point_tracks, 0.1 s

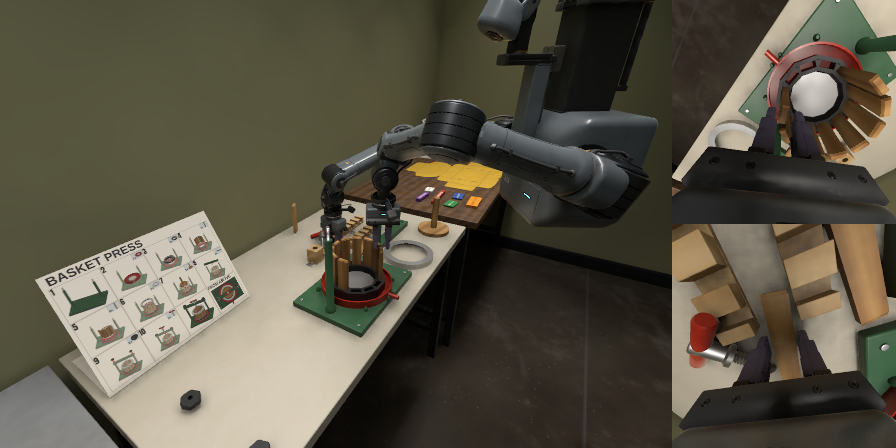R -8 85 1319, 2 90 43, 73 29 -62, 39. L 135 59 997, 2 90 44, -100 -1 7, 24. Base. Camera 664, -2 -90 -44
0: (332.2, 216.8, 1.266)
1: (327.5, 242.1, 1.337)
2: (338.4, 247.0, 1.300)
10: (382.0, 205.5, 0.945)
11: (373.1, 242.6, 0.999)
12: (387.8, 242.8, 0.996)
base: (0.000, 0.000, 0.000)

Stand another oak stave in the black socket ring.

0: (332.4, 216.8, 1.266)
1: (331.2, 243.7, 1.325)
2: (334.9, 245.3, 1.312)
10: (382.1, 205.5, 0.945)
11: (373.1, 242.6, 0.999)
12: (387.9, 242.8, 0.996)
